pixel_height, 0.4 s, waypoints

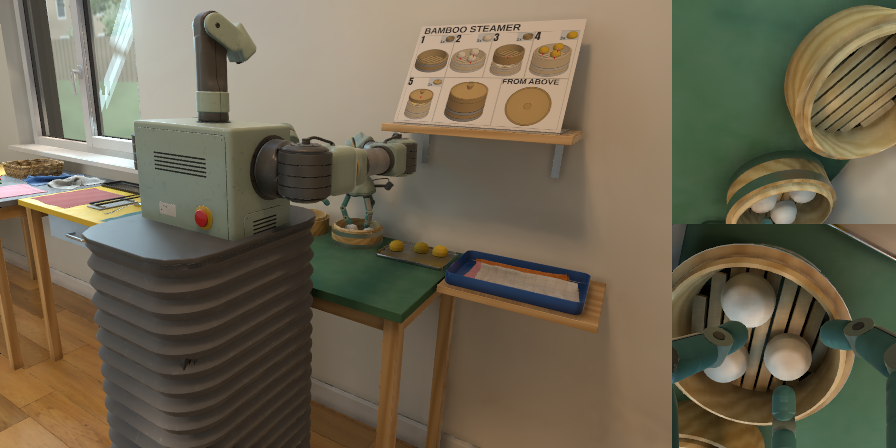R 94 402 1433, 7 100 7, -60 9 -79, 56, tips 0 -36 147, 31 18 147, -31 18 147. L -125 377 1473, 12 97 19, -41 -13 90, 142, tips 0 109 127, 94 -54 130, -94 -55 129. Base. Camera 484, 1 28 96, 100 -3 0

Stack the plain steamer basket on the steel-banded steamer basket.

R393228080526553489501t500500500i500500500m500500500 L300205100489495505500t500500500i501499499m499500499 B500500500
